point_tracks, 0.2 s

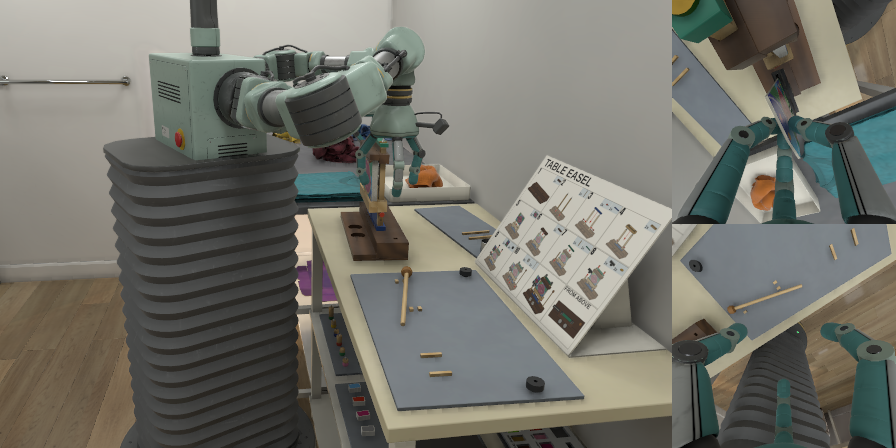R 107 -82 1110, -2 94 33, -83 17 -53, 93, tips 0 -54 147, 47 27 147, -47 27 147. L 107 -230 1708, 2 98 21, -98 6 -18, 2, tips 0 14 146, 6 -2 146, -7 -3 147. Base. Camera 571, 2 -94 -33
0: (393.8, 118.3, 1.070)
1: (412.6, 176.9, 1.140)
2: (367.2, 184.5, 1.080)
3: (0.000, -0.054, 0.147)
4: (0.047, 0.027, 0.147)
5: (-0.047, 0.027, 0.147)
10: (370.3, 104.6, 1.683)
11: (367.1, 145.8, 1.706)
12: (374.4, 145.5, 1.710)
13: (0.000, 0.014, 0.146)
14: (0.006, -0.002, 0.146)
15: (-0.007, -0.003, 0.147)
base: (0.000, 0.000, 0.000)

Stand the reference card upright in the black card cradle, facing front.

0: (394.1, 118.6, 1.070)
1: (412.9, 177.1, 1.139)
2: (367.5, 184.8, 1.079)
3: (0.000, -0.055, 0.147)
4: (0.047, 0.026, 0.147)
5: (-0.047, 0.026, 0.147)
10: (368.4, 106.4, 1.671)
11: (366.8, 147.7, 1.702)
12: (373.4, 147.1, 1.705)
13: (0.000, 0.013, 0.146)
14: (0.001, 0.000, 0.144)
15: (-0.001, -0.001, 0.144)
